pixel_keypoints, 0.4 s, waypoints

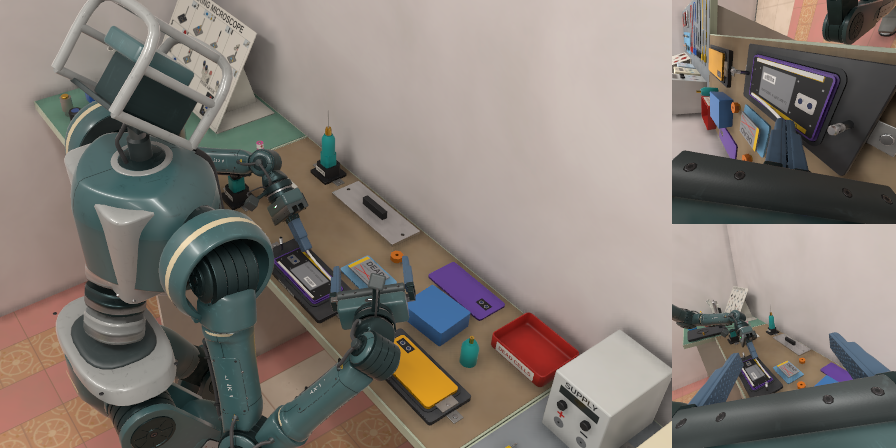R 62 79 1357, 1 -58 81, 98 -15 -12, 110. L -69 48 1755, 44 90 -7, -38 25 89, 0. Base. Camera 1203, 0 -77 -64

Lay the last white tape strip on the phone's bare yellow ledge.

L446458501466532503470528499
